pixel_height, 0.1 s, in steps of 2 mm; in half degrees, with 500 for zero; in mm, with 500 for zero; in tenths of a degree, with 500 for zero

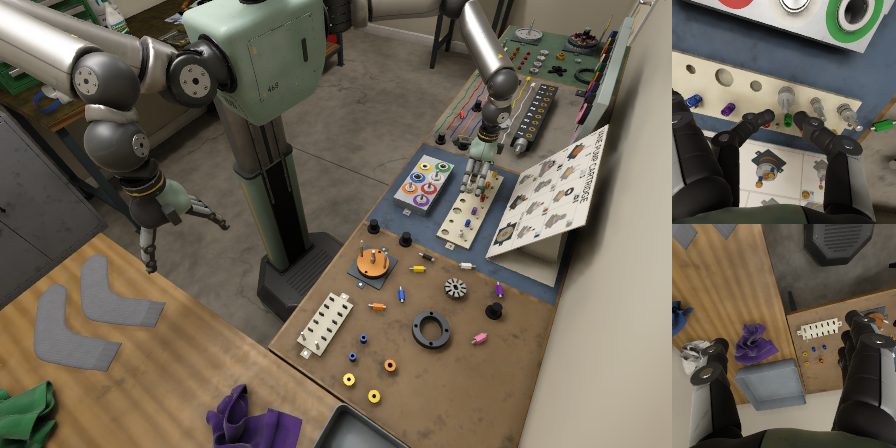R -322 522 384, 0 100 0, 68 0 73, 126, tips 0 -75 145, 23 74 147, 0 74 147, -23 74 147. L 410 816 831, -2 100 -5, 39 5 92, 20, tips 0 20 145, 23 -103 129, 0 -18 147, -23 -103 129. Base. Camera 1789, -5 78 62, 100 6 0

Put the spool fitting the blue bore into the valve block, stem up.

R184240634 L473174485500500500501t500499500i500500500m500501500r500501501 B500500500
